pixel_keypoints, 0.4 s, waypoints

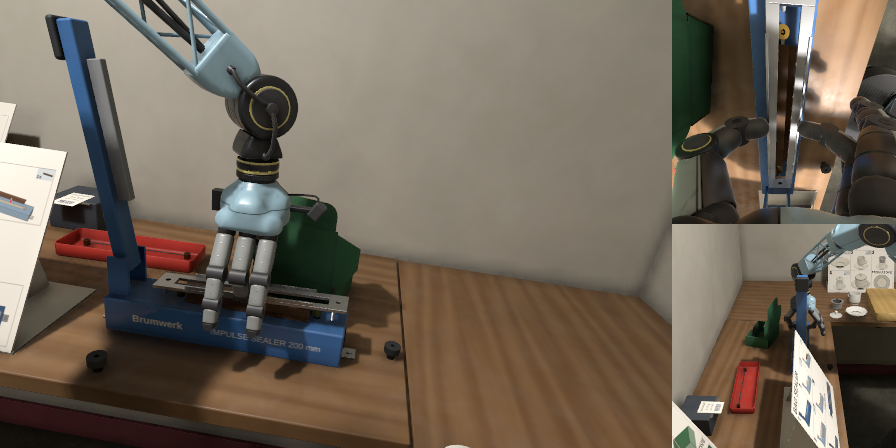R -130 99 667, -10 94 34, -11 33 -94, 35, tips 0 -31 159, 30 95 176, 0 28 161, -30 95 176. Camera 437, 12 -93 -34

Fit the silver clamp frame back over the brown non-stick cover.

R417488513417586502410603524t500510496i500500500m500484493r500500500
